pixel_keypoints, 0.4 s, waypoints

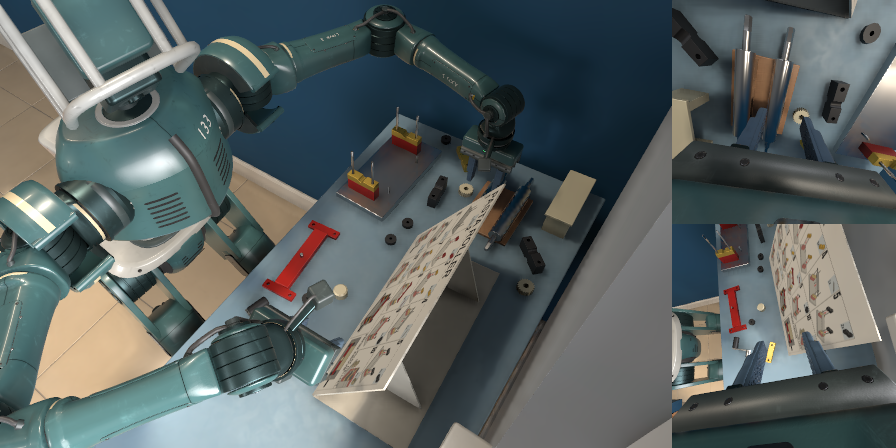R -25 157 727, 33 8 94, 84 43 -33, 50. L 321 -95 1117, 6 60 80, -80 -45 39, 48. Base. Camera 950, -7 -60 -80

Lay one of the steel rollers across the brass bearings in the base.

R445681500 L660384509636432508664451508 B500500500
